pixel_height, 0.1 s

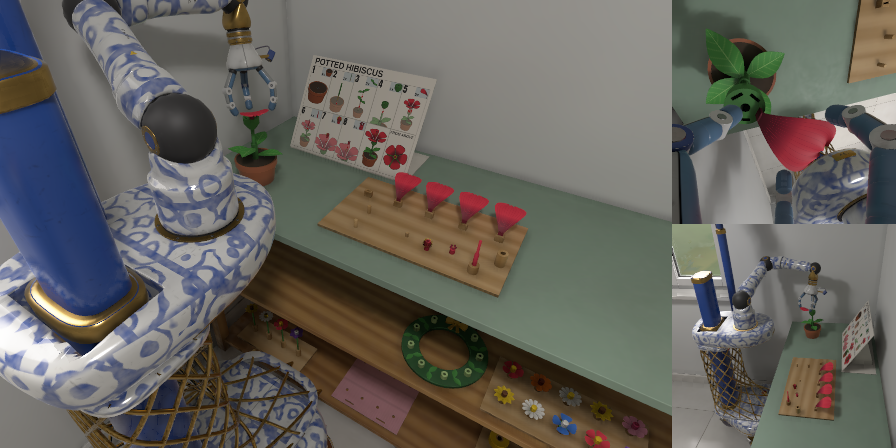R -215 431 1053, 11 96 -25, 32 -27 -91, 89, tips 0 -53 146, 45 26 147, -46 26 147. Camera 669, 0 61 79, 100 0 0

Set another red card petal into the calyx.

R250103246500500500501t500500500i500501500m499501500
